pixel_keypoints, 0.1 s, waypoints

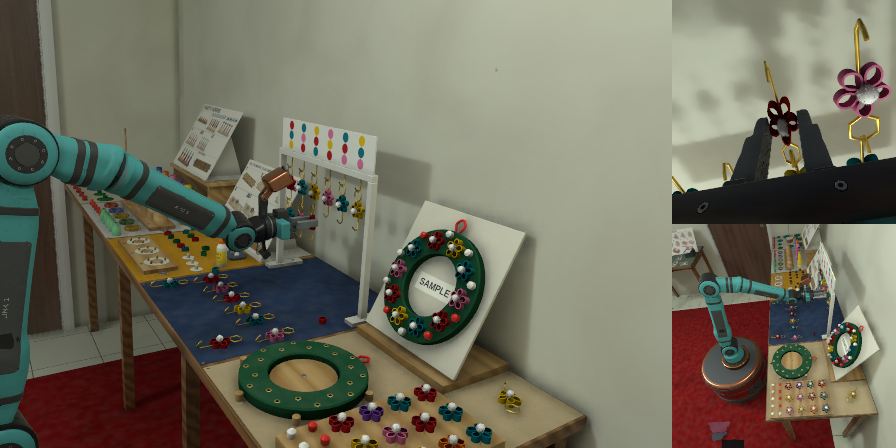R -72 -7 1536, 84 -12 54, -55 -26 79, 26. Base. Camera 601, 6 -96 -26

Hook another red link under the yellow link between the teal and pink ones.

R436506502478501504471497500 B501500500
